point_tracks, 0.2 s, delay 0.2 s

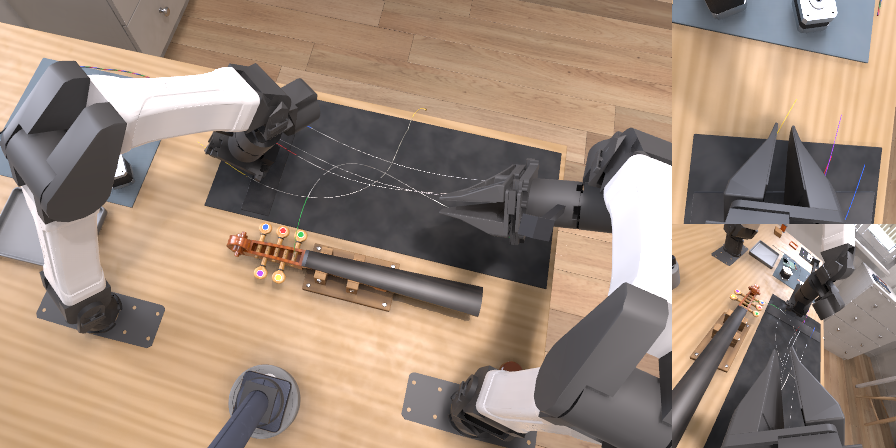R 143 -24 593, -86 -12 49, -8 -93 -36, 16. L -218 -135 815, -40 8 91, 32 -92 22, 15. Camera 758, 0 -33 -94
0: (552.1, 214.8, 0.534)
1: (448.4, 217.1, 0.599)
2: (448.7, 190.5, 0.586)
10: (222.6, 126.3, 0.706)
11: (213.4, 136.2, 0.819)
12: (205.8, 154.0, 0.811)

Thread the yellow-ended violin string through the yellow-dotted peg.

0: (552.2, 214.8, 0.534)
1: (448.5, 217.0, 0.599)
2: (448.8, 190.5, 0.586)
10: (223.8, 135.1, 0.711)
11: (215.6, 139.8, 0.824)
12: (202.8, 154.5, 0.815)
